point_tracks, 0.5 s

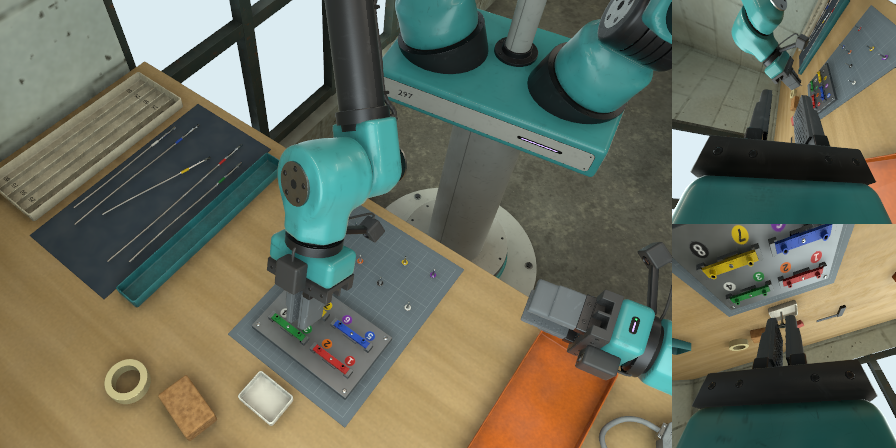R -39 111 737, -13 87 48, 78 39 -48, 8. L 230 90 652, -89 -37 26, 10 40 91, 30. Camera 1630, 0 -56 -83
0: (314.5, 229.4, 0.679)
1: (295.6, 305.4, 0.744)
2: (312.5, 315.7, 0.730)
10: (649.1, 347.9, 0.621)
11: (534.2, 308.8, 0.675)
12: (543.8, 296.8, 0.630)

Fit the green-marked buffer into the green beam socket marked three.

0: (324.2, 249.4, 0.700)
1: (291.0, 317.5, 0.763)
2: (302.5, 326.3, 0.756)
10: (649.1, 348.0, 0.621)
11: (534.2, 308.8, 0.675)
12: (543.8, 296.8, 0.630)
